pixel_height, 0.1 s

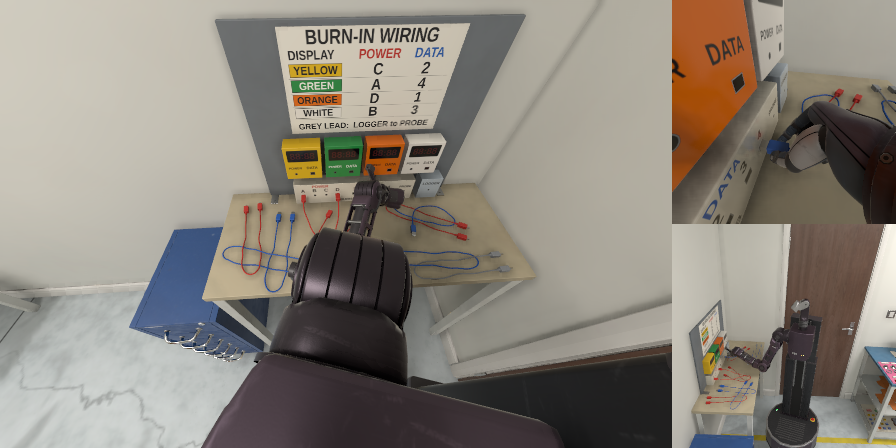R 187 561 558, 1 78 63, 100 2 -5, 4, tips 13 27 104, 13 49 105, 5 38 52, -8 36 47, -18 35 43. Base. Head -78 52. Camera 605, 0 79 61, 100 0 0

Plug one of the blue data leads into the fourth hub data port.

R388194045500500500496t504529486i506471484m500500500r500499500l501499501 B500500500
